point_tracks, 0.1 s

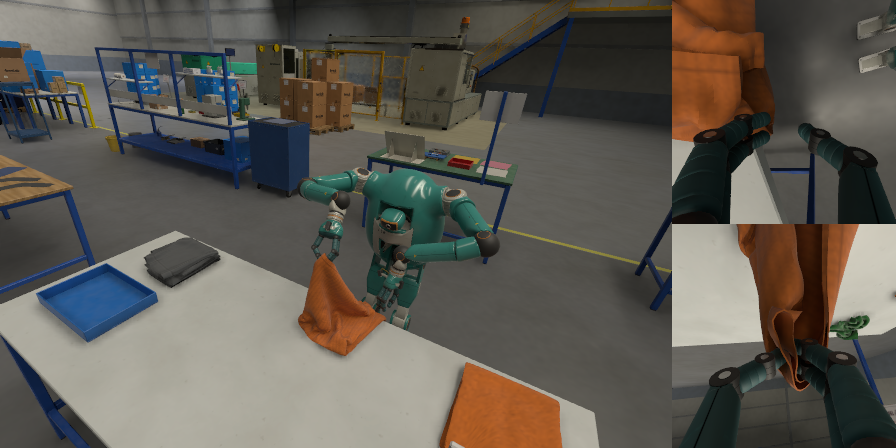R -50 128 1114, -29 92 -28, 91 17 -38, 0, tips 0 -4 141, 12 6 144, -12 6 144. L 207 338 1326, -24 93 28, 71 -3 70, 30, tips 0 24 145, 12 -23 146, -12 -23 146. Base. Camera 909, 5 -89 -45
0: (330.8, 228.0, 1.148)
1: (318.1, 259.1, 1.118)
2: (323.3, 260.3, 1.110)
3: (0.000, -0.004, 0.141)
4: (0.012, 0.006, 0.144)
5: (-0.012, 0.006, 0.144)
10: (393.4, 279.1, 1.292)
11: (388.7, 303.3, 1.344)
12: (381.4, 305.8, 1.309)
13: (0.000, 0.024, 0.145)
14: (0.012, -0.023, 0.146)
15: (-0.012, -0.023, 0.146)
base: (0.000, 0.000, 0.000)

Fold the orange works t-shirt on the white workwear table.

0: (330.3, 227.8, 1.144)
1: (317.7, 259.0, 1.115)
2: (322.8, 260.2, 1.107)
3: (0.000, 0.015, 0.129)
4: (0.012, -0.011, 0.135)
5: (-0.012, -0.012, 0.134)
10: (394.4, 277.5, 1.289)
11: (389.1, 302.0, 1.340)
12: (382.0, 304.4, 1.304)
13: (0.000, 0.025, 0.145)
